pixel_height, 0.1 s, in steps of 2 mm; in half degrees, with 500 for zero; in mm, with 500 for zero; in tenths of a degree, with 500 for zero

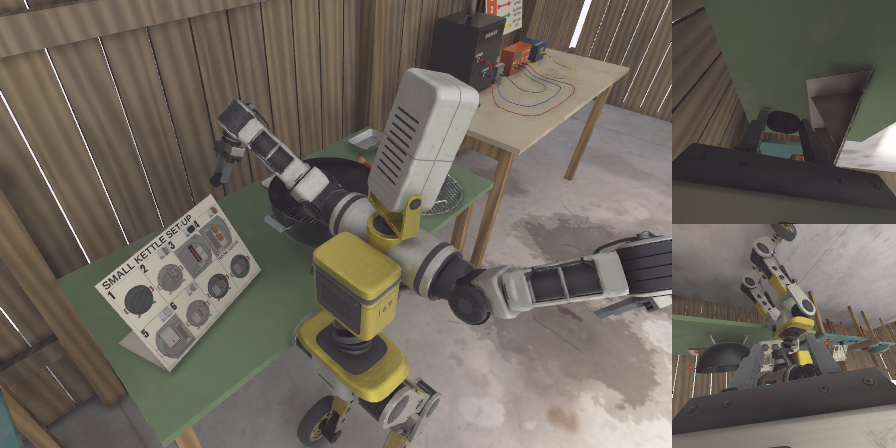R 557 716 597, -72 69 6, -7 0 -100, 59. L -386 792 1195, -38 87 -32, 60 -3 -80, 44. Base. Camera 1773, 0 64 77, 100 0 0

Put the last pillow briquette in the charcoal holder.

R595300529 L223171495496517494490 B500500500
